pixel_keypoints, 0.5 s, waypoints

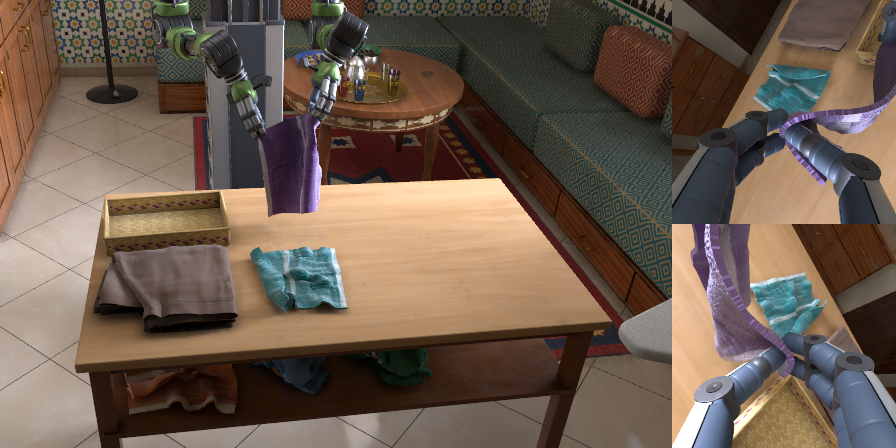R -197 -236 1866, 37 90 -22, -27 -12 -96, 0, tips 0 -7 147, 12 7 148, -12 7 148. L -49 -278 1839, -20 93 -31, -57 15 81, 0, tips 0 9 146, 12 -5 148, -12 -6 147. Base. Camera 1036, 5 -85 -52

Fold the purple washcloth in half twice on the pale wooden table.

R407296489424360490421354486t500512495i500492496m500491497 L490278498482342499483337498t500492497i500508496m500505498
